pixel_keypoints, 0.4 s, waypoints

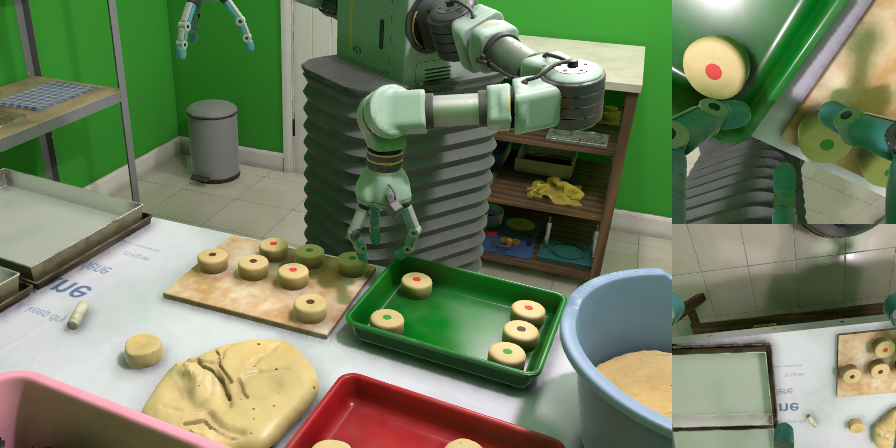R -254 -356 1400, -1 89 45, 51 39 -76, 142, tips 0 -82 147, 71 41 147, -71 41 147. L 75 39 1200, -2 89 45, -79 27 -55, 56, tips 0 36 146, 31 -17 147, -31 -17 146. Base. Camera 649, 2 -89 -45

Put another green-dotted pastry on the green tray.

R368142500358221500388245500 L472424543451522549494512533t500502500i502499500m498499500 B500500500
